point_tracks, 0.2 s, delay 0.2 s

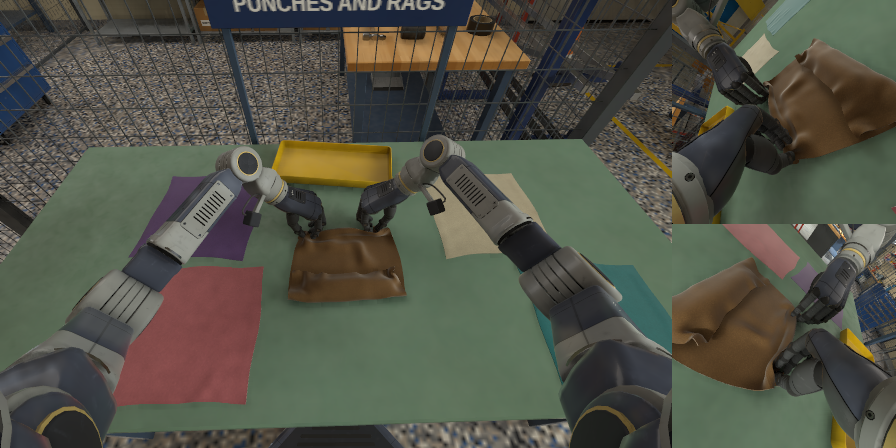R 93 7 737, -2 61 79, -100 3 -4, 4, tips 15 36 124, 21 57 126, 4 55 126, -13 53 122, -28 56 110. L -67 22 725, 2 61 79, -100 5 -2, 9, tips 14 -32 125, 21 -57 126, 4 -55 125, -13 -52 122, -28 -56 110. Base. Head 0 52. Camera 1453, 0 -61 -79
0: (379.4, 192.2, 0.643)
1: (377.8, 225.7, 0.738)
2: (368.0, 226.0, 0.737)
3: (0.015, 0.036, 0.124)
4: (0.021, 0.057, 0.126)
5: (0.004, 0.055, 0.126)
6: (-0.013, 0.053, 0.122)
7: (-0.028, 0.056, 0.110)
10: (302.2, 198.7, 0.630)
11: (301.5, 232.3, 0.725)
12: (313.5, 231.7, 0.725)
13: (0.014, -0.032, 0.125)
14: (0.021, -0.057, 0.126)
15: (0.004, -0.055, 0.125)
16: (-0.013, -0.052, 0.122)
17: (-0.028, -0.056, 0.110)
base: (0.000, 0.000, 0.000)
head: (-0.001, 0.909)

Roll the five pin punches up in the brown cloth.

0: (377.7, 192.6, 0.644)
1: (375.5, 226.2, 0.739)
2: (367.4, 226.4, 0.738)
3: (0.015, 0.043, 0.125)
4: (0.021, 0.048, 0.125)
5: (0.004, 0.046, 0.125)
6: (-0.013, 0.047, 0.121)
7: (-0.027, 0.049, 0.109)
10: (304.2, 199.4, 0.632)
11: (305.1, 232.8, 0.727)
12: (313.3, 232.4, 0.727)
13: (0.015, -0.043, 0.123)
14: (0.021, -0.047, 0.125)
15: (0.004, -0.049, 0.125)
16: (-0.013, -0.048, 0.121)
17: (-0.028, -0.049, 0.109)
